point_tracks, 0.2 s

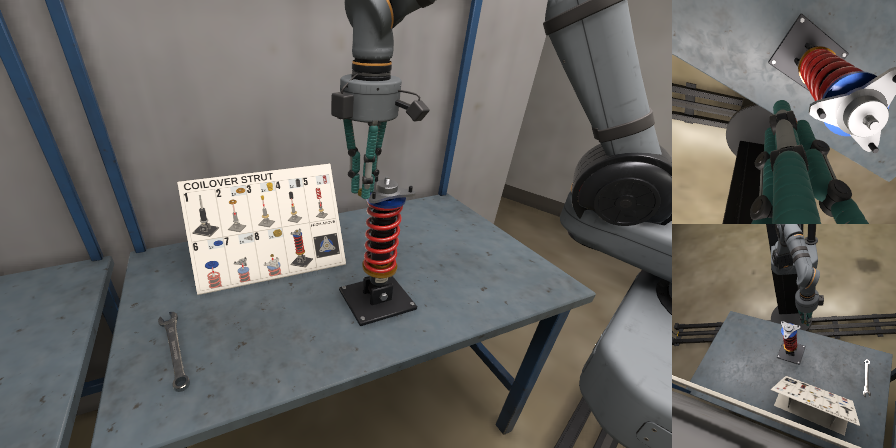R 54 -70 673, -2 85 52, -16 -52 84, 18. Base. Camera 646, 0 -86 -52
0: (366.9, 124.6, 0.610)
1: (365.1, 191.2, 0.657)
2: (360.6, 182.7, 0.688)
base: (0.000, 0.000, 0.000)

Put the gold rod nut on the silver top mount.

0: (379.6, 104.2, 0.621)
1: (378.4, 170.6, 0.671)
2: (371.2, 164.1, 0.698)
